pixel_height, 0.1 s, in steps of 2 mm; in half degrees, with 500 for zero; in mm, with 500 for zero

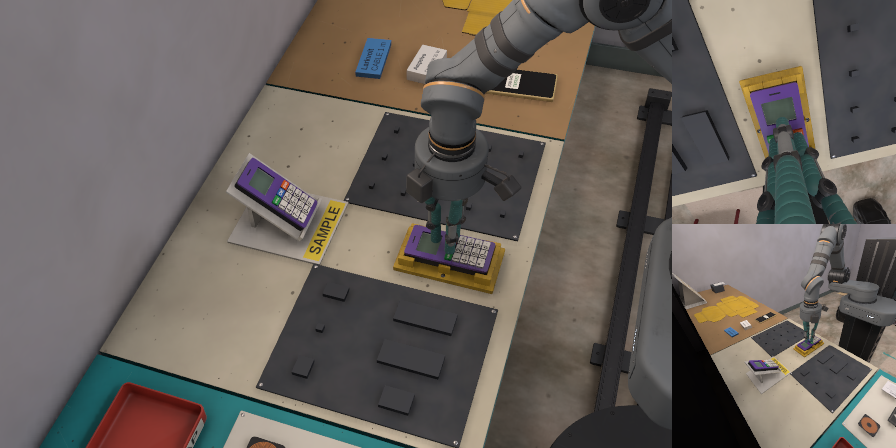R 103 993 809, 0 100 0, -17 0 98, 19. Camera 1830, -5 76 65, 100 7 0

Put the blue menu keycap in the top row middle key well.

R446238417500501500497
